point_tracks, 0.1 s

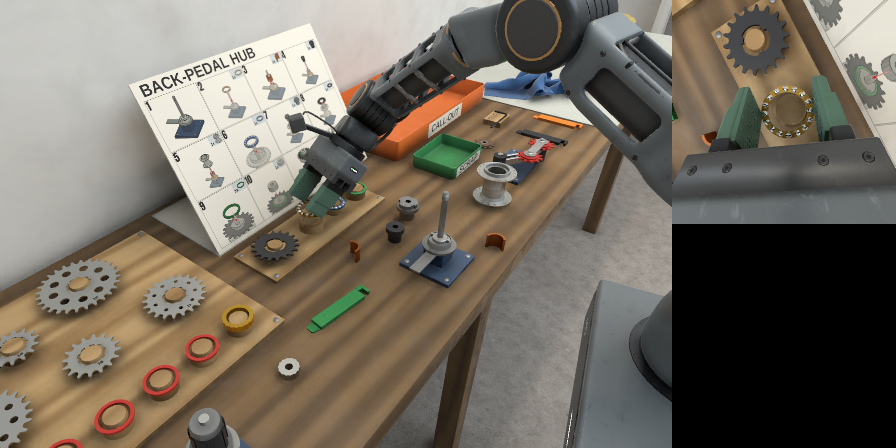R -47 -41 868, -59 80 12, -52 -49 70, 50. Camera 548, -2 -81 -59
0: (349.2, 140.9, 0.853)
1: (317.7, 208.4, 0.844)
2: (297.8, 189.5, 0.893)

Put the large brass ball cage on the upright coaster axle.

0: (361.8, 119.7, 0.820)
1: (327.1, 188.5, 0.813)
2: (308.2, 170.6, 0.860)
